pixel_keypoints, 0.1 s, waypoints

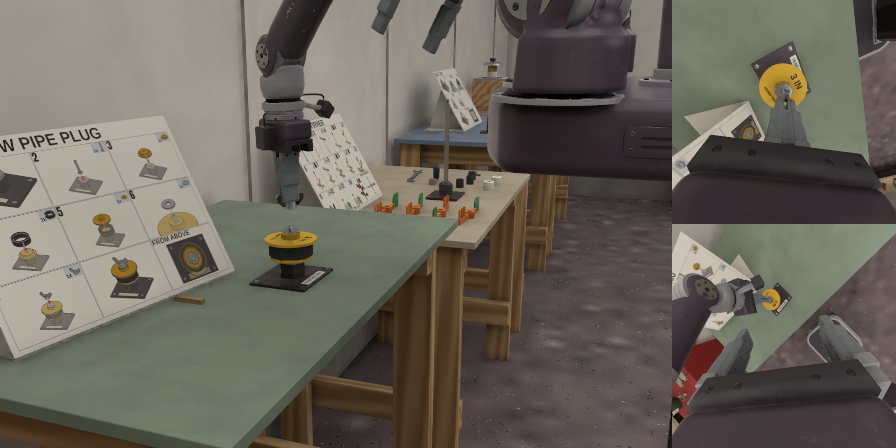R 112 -299 1149, -40 84 36, 82 16 54, 94. L -78 -49 1194, 4 97 24, 53 19 -83, 3. Base. Camera 395, -1 -97 -25

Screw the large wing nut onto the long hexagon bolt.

R603123500541200500596232500 L447356503453465505449463501 B500500500
